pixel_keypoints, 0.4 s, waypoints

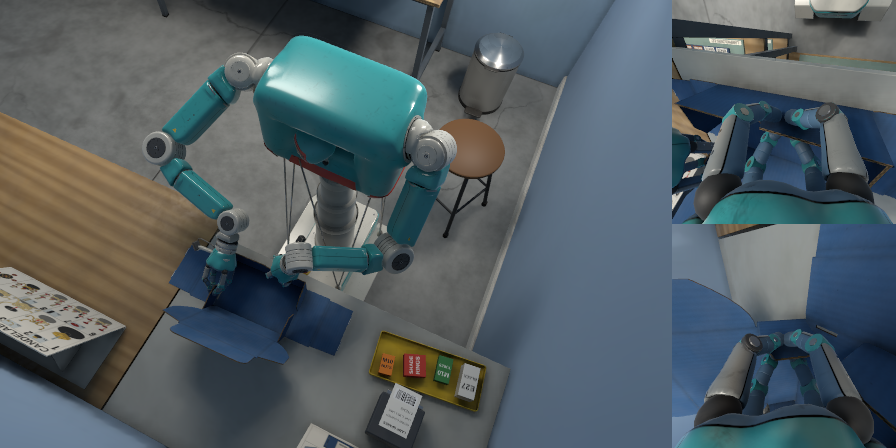R -349 189 1422, -31 92 25, 81 12 57, 3, tips 0 -8 123, 8 0 123, 0 9 123, -8 0 123. L -170 146 1461, -36 28 89, 87 -24 42, 3, tips 0 11 117, 13 0 118, 0 -5 116, -5 0 117. Base. Camera 1435, 2 -44 -90

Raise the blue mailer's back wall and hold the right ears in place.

R389540502376596505381597501t500509495i487498492m499487492r513498492 L452562509444573507440575510t500483487i472500477m500526477r526500476 B500500500
